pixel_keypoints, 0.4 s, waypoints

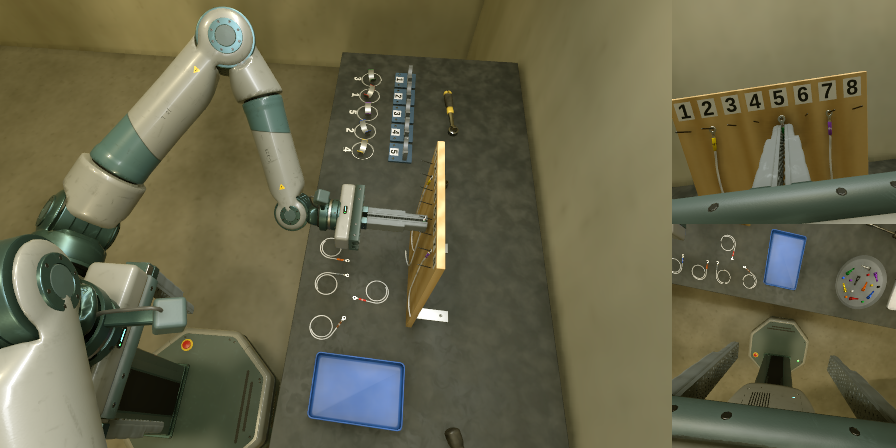R -209 171 475, 3 48 88, -8 88 -47, 128. L 170 -1 769, 99 10 -10, -13 87 -47, 4. Base. Camera 1842, -3 -48 -88

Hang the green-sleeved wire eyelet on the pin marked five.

R278675499347618499312806500 L527490502586504505585493501 B500500500
